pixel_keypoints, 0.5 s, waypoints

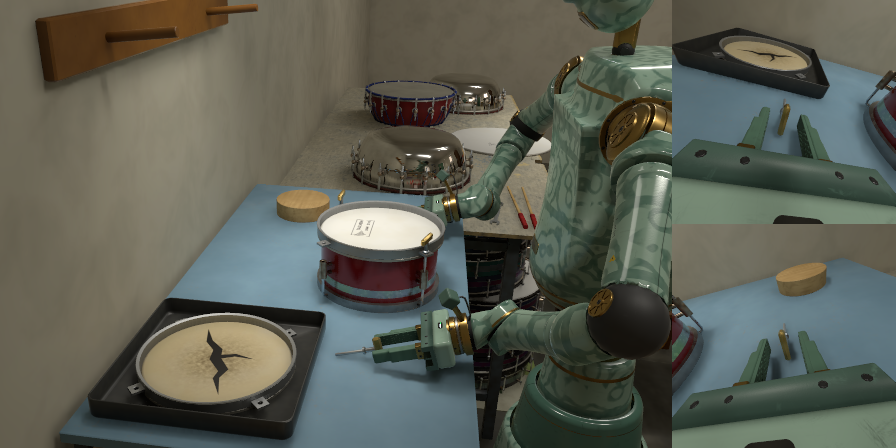R 154 -12 1635, -95 19 23, 14 -38 92, 40. L 77 211 1111, -96 20 20, 12 -38 92, 40. Base. Camera 649, 2 -92 -39

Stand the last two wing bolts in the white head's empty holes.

R606478501559494512560490490 L612667501544679485543689517 B500500500
